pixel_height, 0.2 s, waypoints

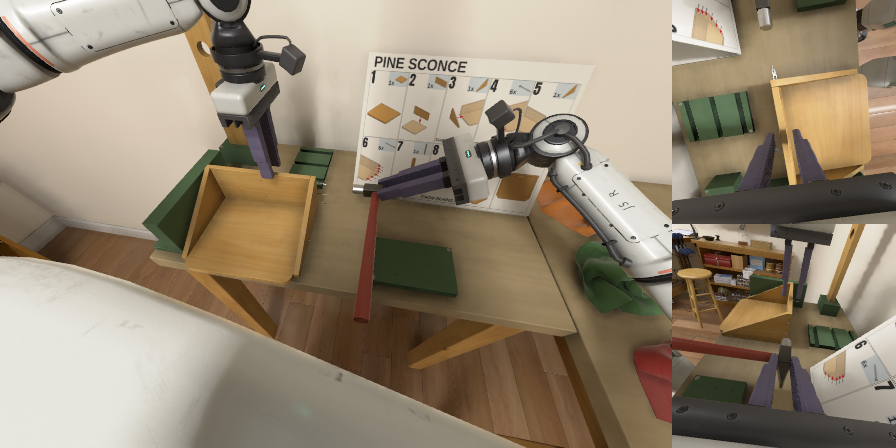R 100 318 339, -85 50 14, 17 0 99, 21. L -135 295 381, 0 100 1, -19 1 -98, 30. Base. Head 20 52. Camera 415, 0 79 62, 100 0 0

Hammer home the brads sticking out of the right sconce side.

R384188097499500501479 L272174098500499500500 B500500500 E499500
